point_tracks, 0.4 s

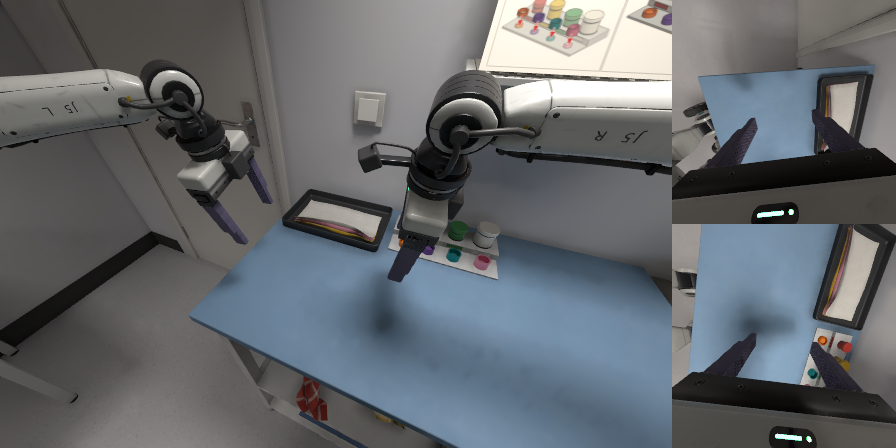R 119 45 444, -2 59 81, 29 -77 57, 101. L -175 -14 513, 15 62 77, 29 -77 57, 102. Base. Head 8 40. Camera 479, 0 -77 -64
0: (419.2, 205.1, 0.347)
1: (394.6, 276.8, 0.409)
2: (403.6, 222.1, 0.478)
10: (224.8, 172.2, 0.421)
11: (266.1, 196.2, 0.548)
12: (238.1, 239.4, 0.479)
base: (0.000, 0.000, 0.000)
head: (0.138, 0.696)

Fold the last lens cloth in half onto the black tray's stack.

0: (443.7, 210.7, 0.305)
1: (413.1, 297.3, 0.355)
2: (417.4, 230.8, 0.437)
10: (203.5, 173.3, 0.378)
11: (252.2, 202.2, 0.506)
12: (216.2, 251.7, 0.424)
